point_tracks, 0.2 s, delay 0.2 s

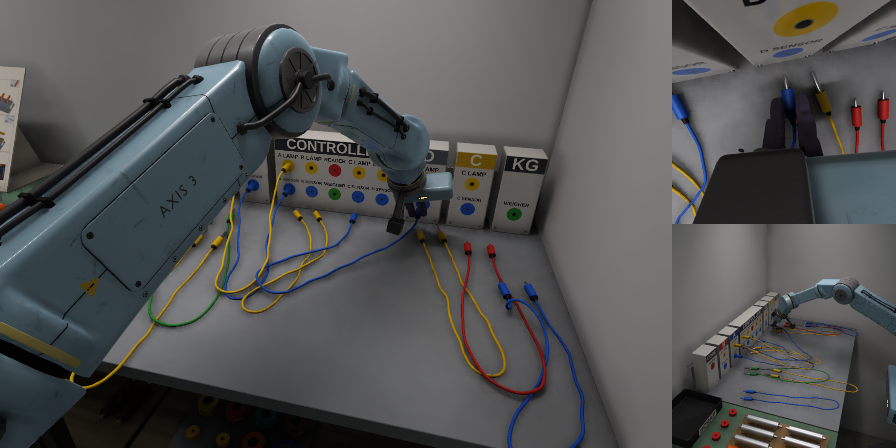R 156 -27 834, 29 54 79, 95 -7 -30, 11. Base. Camera 1238, 1 -88 -47
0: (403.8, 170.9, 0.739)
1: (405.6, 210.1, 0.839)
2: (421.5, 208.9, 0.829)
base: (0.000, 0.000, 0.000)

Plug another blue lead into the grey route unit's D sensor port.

0: (408.2, 168.8, 0.747)
1: (412.2, 207.6, 0.845)
2: (422.3, 206.8, 0.839)
